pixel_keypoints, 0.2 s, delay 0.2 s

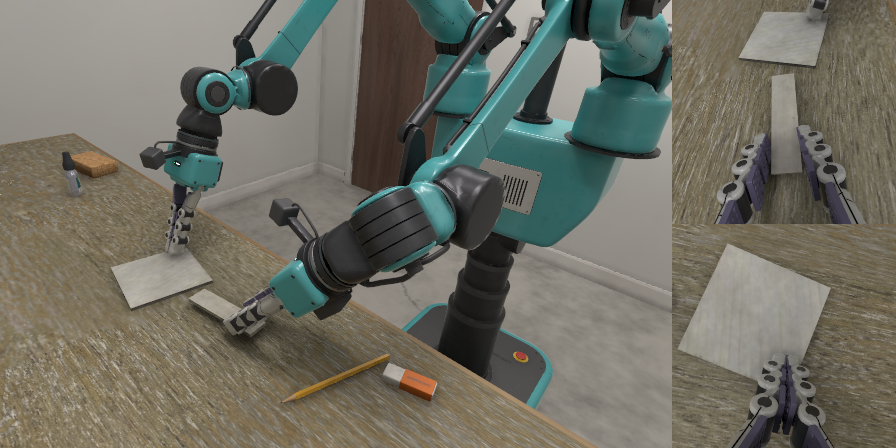R -269 33 693, -28 93 22, -74 -36 57, 0. L -116 117 543, -67 44 60, 45 -41 79, 28. Camera 1260, 5 -88 -48

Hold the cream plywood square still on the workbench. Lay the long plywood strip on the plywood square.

R354430503343535503337528503 L467560478419601473402625489
